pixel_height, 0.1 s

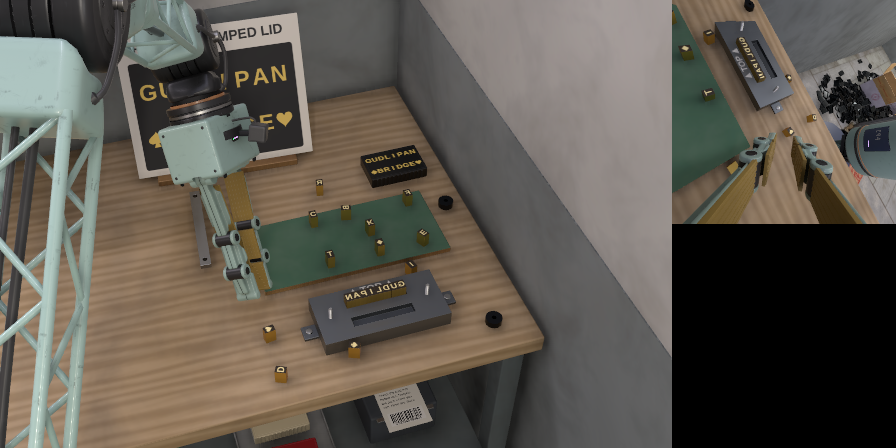R -136 1002 908, 25 83 -50, -36 -40 -84, 27. Base. Camera 1077, -1 70 71, 100 1 0

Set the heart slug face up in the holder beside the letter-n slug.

R252279077501469522500 B500500500
